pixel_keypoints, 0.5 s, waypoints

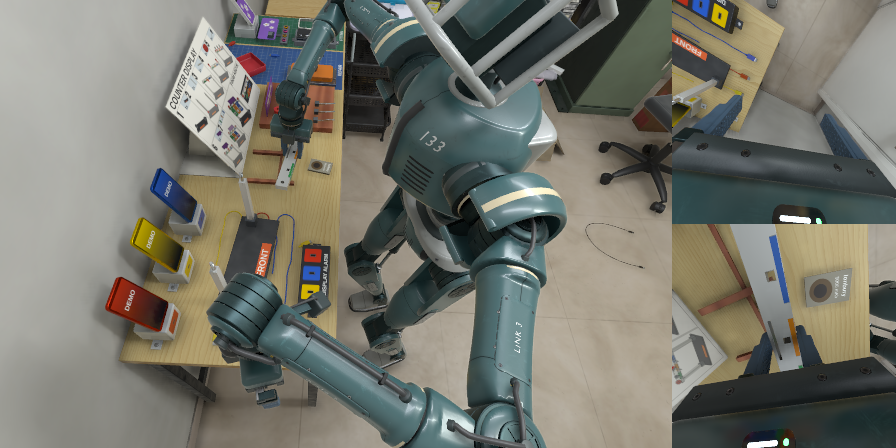R -130 -215 1135, -7 54 84, 98 18 -4, 34. L -105 203 569, -5 55 84, 23 82 -52, 110. Base. Camera 906, 6 -54 -84

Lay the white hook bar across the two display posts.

R440376311439427328447429329 L420664500 B500500500
